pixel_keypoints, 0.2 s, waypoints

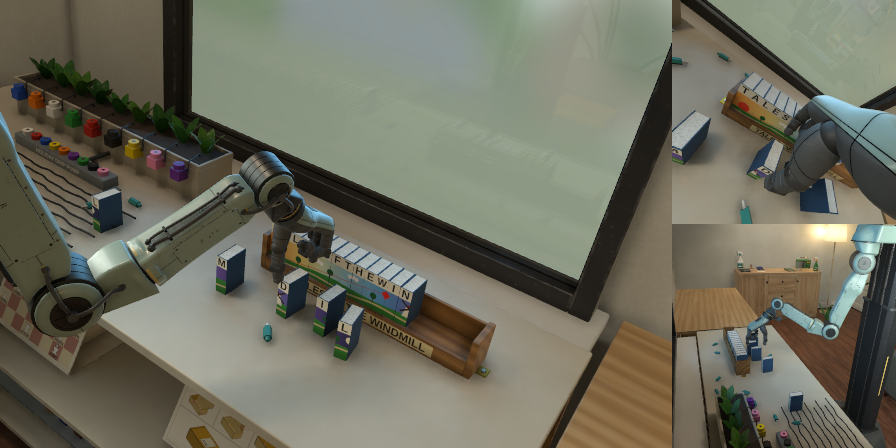R -75 76 1249, -12 85 51, 63 -33 70, 52, tips 19 7 149, 19 105 150, 8 53 90, -13 48 80. Base. Camera 1591, 12 -85 -52

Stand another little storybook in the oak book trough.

R466485505448575506471556503t500500500i500500500m500500500r500500499 B500500500
